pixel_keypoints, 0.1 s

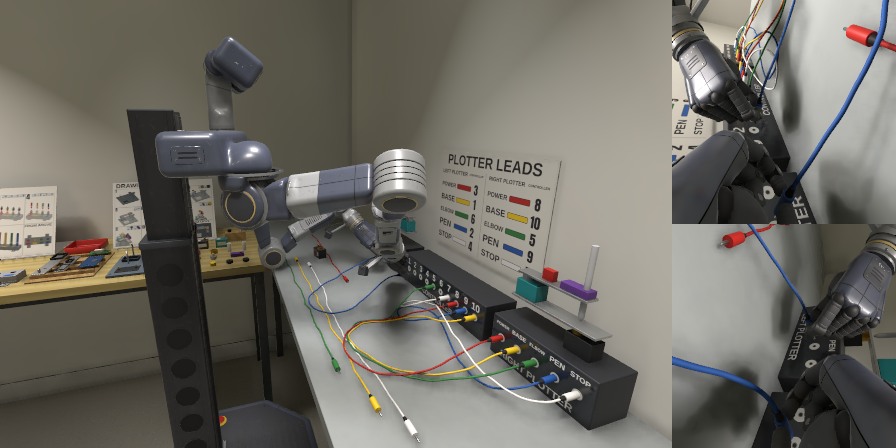R 214 161 1062, 60 69 41, -29 -29 91, 1, tips 18 35 106, 18 57 108, 6 45 63, -10 43 56, -22 41 51. L 163 119 1209, 62 71 34, -26 -22 94, 1, tips 18 -34 106, 19 -57 108, 7 -45 62, -10 -43 56, -22 -42 50. Base. Camera 486, -1 -96 -27

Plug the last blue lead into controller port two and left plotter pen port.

R546538500567576504566574496t500509495i502491495m500500501r500500500l500500500 L524513502543548498545550507t501491495i502509495m500500500r500500499l500500500 B500500500
